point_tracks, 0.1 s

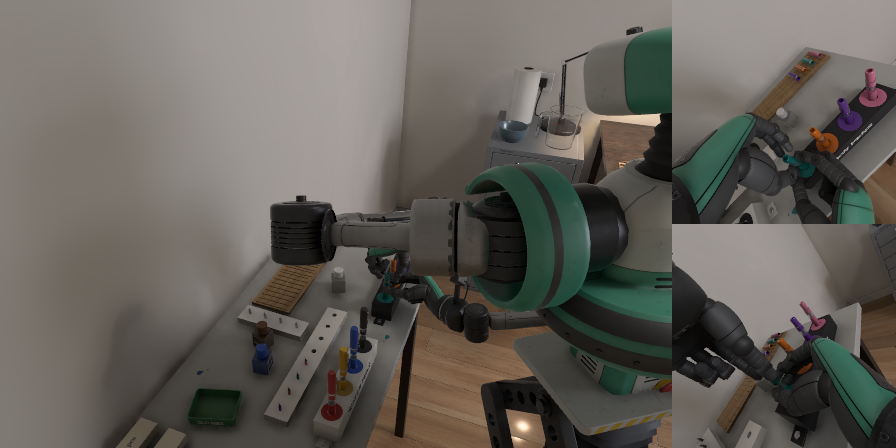R 121 145 1200, -95 6 30, 23 -53 82, 7, tips 15 35 124, 24 57 125, 7 58 126, -10 43 56, -22 42 51. L 118 113 1178, 1 84 54, 82 30 -49, 21, tips 15 -29 124, 24 -64 125, 6 -65 125, -10 -40 66, -22 -39 59. Base. Camera 840, 0 -84 -54
0: (440.4, 285.0, 1.164)
1: (386.7, 289.9, 1.189)
2: (388.4, 282.5, 1.211)
3: (0.015, 0.035, 0.124)
4: (0.024, 0.057, 0.125)
5: (0.007, 0.058, 0.126)
6: (-0.010, 0.043, 0.056)
7: (-0.022, 0.042, 0.051)
10: (389.5, 228.7, 1.114)
11: (395.2, 276.4, 1.169)
12: (379.6, 270.2, 1.188)
13: (0.015, -0.029, 0.124)
14: (0.024, -0.064, 0.125)
15: (0.006, -0.065, 0.125)
16: (-0.010, -0.040, 0.066)
17: (-0.022, -0.039, 0.059)
base: (0.000, 0.000, 0.000)

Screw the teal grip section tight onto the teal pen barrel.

0: (440.4, 285.0, 1.164)
1: (386.9, 288.9, 1.191)
2: (388.1, 283.5, 1.208)
3: (0.019, 0.063, 0.112)
4: (0.020, 0.040, 0.118)
5: (0.006, 0.046, 0.120)
6: (-0.010, 0.044, 0.055)
10: (390.1, 228.5, 1.115)
11: (396.6, 274.0, 1.176)
12: (378.7, 272.7, 1.181)
14: (0.024, -0.064, 0.126)
17: (-0.021, -0.039, 0.060)
